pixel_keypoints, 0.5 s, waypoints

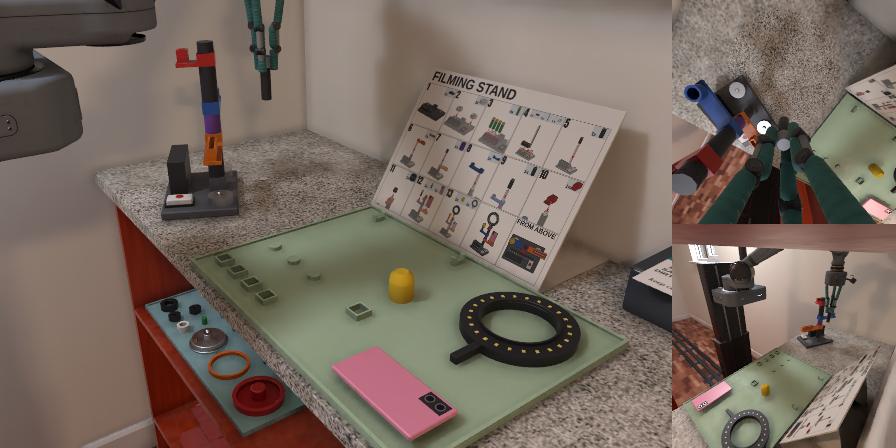R -137 -308 1178, 1 91 41, 94 -15 31, 19. Camera 1386, -1 -90 -43

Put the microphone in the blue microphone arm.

R380147564377239562392238561
